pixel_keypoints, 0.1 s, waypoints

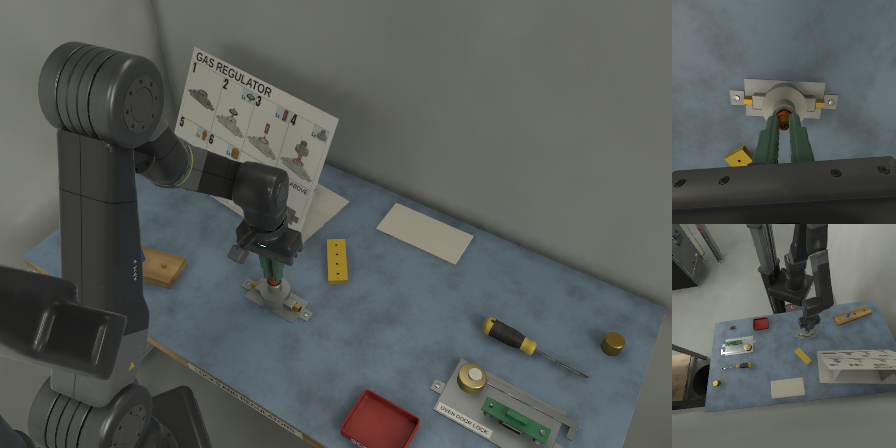R -120 93 1169, 0 68 73, -91 -30 28, 11. Base. Camera 1010, 0 -68 -73

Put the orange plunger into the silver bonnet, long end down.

R432511502442575503432570500
